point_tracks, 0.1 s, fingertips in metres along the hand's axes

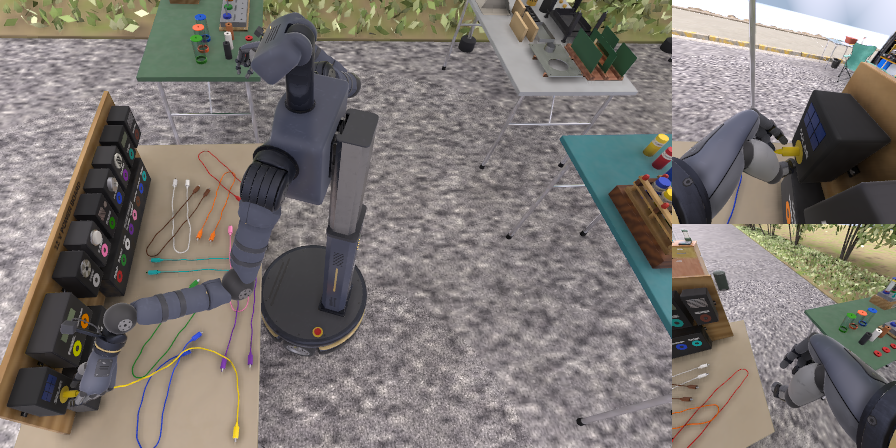R -350 -572 1509, -36 82 44, -81 -51 28, 13, tips 15 27 124, 16 67 126, 6 43 74, -10 40 66, -22 39 60. L -640 411 973, -74 53 41, -29 -80 52, 13, tips 14 -27 124, 15 -68 125, 7 -43 70, -10 -41 63, -22 -39 57. Base. Camera 2057, 6 -56 -82
0: (251.0, 39.4, 1.456)
1: (245.9, 73.7, 1.504)
2: (239.3, 70.2, 1.514)
3 thumb: (0.015, 0.027, 0.124)
4 index: (0.016, 0.067, 0.126)
5 middle: (0.006, 0.043, 0.074)
6 ring: (-0.010, 0.040, 0.066)
7 little: (-0.022, 0.039, 0.060)
10: (97.0, 372.5, 0.923)
11: (73.3, 384.2, 0.982)
12: (72.5, 398.2, 0.964)
13 thumb: (0.014, -0.027, 0.124)
14 index: (0.015, -0.068, 0.125)
15 middle: (0.007, -0.043, 0.070)
16 ring: (-0.010, -0.041, 0.063)
17 little: (-0.022, -0.039, 0.057)
base: (0.000, 0.000, 0.000)

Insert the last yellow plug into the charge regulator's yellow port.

0: (251.2, 39.4, 1.456)
1: (246.1, 73.7, 1.504)
2: (239.6, 70.2, 1.514)
4 index: (0.016, 0.067, 0.125)
7 little: (-0.021, 0.039, 0.060)
10: (106.5, 367.4, 0.917)
11: (81.9, 380.6, 0.974)
12: (81.7, 394.5, 0.957)
13 thumb: (0.015, -0.027, 0.124)
14 index: (0.015, -0.067, 0.125)
15 middle: (0.007, -0.043, 0.072)
16 ring: (-0.010, -0.041, 0.065)
17 little: (-0.022, -0.040, 0.058)
